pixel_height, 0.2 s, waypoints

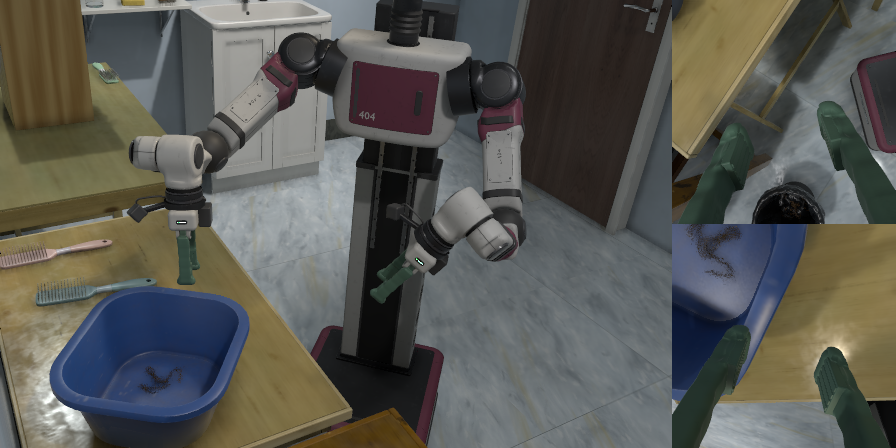R -221 700 1036, 4 98 -17, -5 17 98, 50. L 132 709 1033, -56 82 12, 25 2 97, 50. Camera 850, 3 50 87, 100 -6 0

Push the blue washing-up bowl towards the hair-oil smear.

R200275156492510503500 L383283142500500500500
